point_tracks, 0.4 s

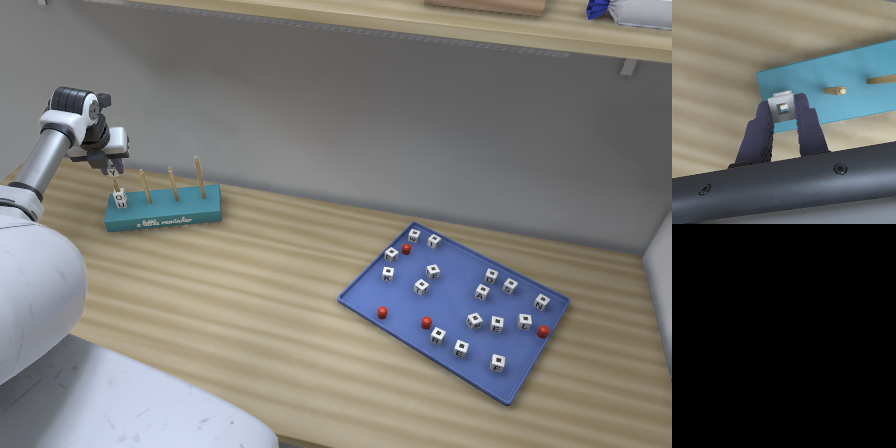R -488 -122 1171, -8 40 91, 99 -10 13, 21. Base. Camera 867, 2 -73 -68
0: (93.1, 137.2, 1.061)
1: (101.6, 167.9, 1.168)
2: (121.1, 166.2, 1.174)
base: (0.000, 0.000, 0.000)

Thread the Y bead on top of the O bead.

0: (91.5, 138.8, 1.068)
1: (104.8, 168.8, 1.176)
2: (114.3, 168.0, 1.179)
